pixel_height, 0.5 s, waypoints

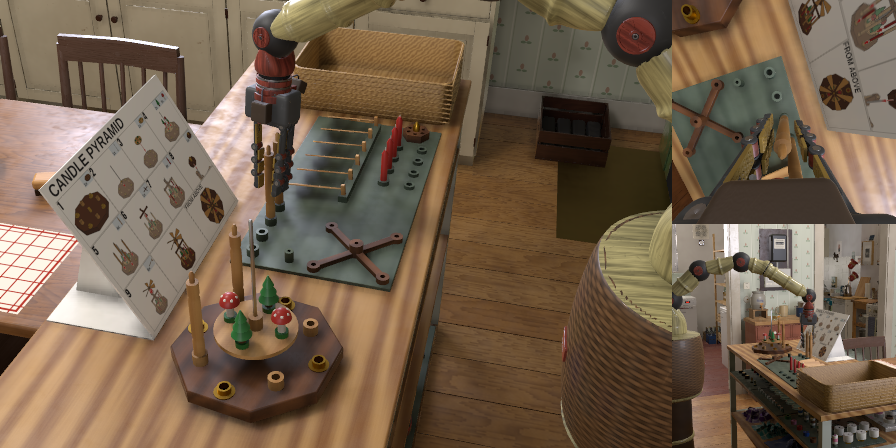R -110 800 1299, -6 99 -12, -87 1 49, 34. Base. Camera 907, 1 57 82, 100 -2 0

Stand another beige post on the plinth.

R269186091500500500500 B500500500
